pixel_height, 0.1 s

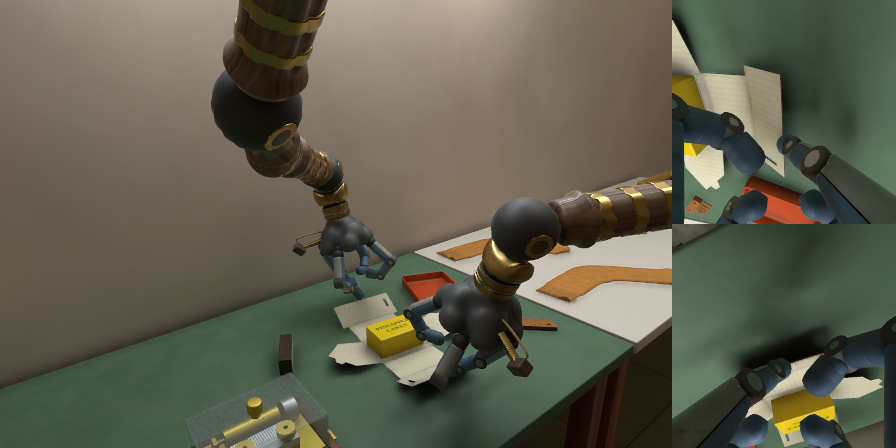R 164 447 586, -25 93 27, -78 -36 52, 18, tips 0 -3 180, 35 0 132, 0 34 132, -34 0 132. L 33 446 865, 24 96 -15, -91 27 32, 18, tips 0 3 180, 34 0 132, 0 -35 133, -34 0 132. Base. Camera 496, -2 31 95, 100 5 0

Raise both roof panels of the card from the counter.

R444350070502500501493t500506496i500500500m500500501r500500500 L362285070498500499494t500494497i500500500m500500500r500500500 B500500500
